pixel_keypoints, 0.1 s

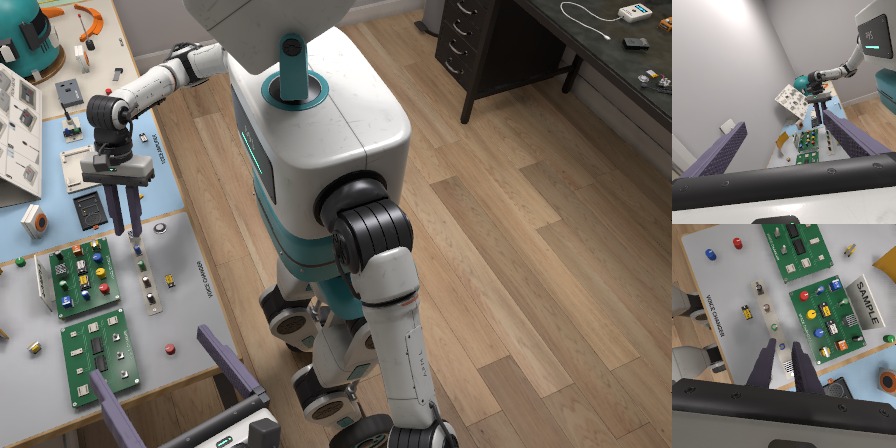R -441 11 1187, -5 85 52, -100 -8 4, 27. L -221 165 685, -65 -56 52, 73 -26 63, 128. Base. Camera 1814, 2 -62 -78

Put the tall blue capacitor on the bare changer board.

R288444517308519517286516516 L371809500372665500259739500 B500500500
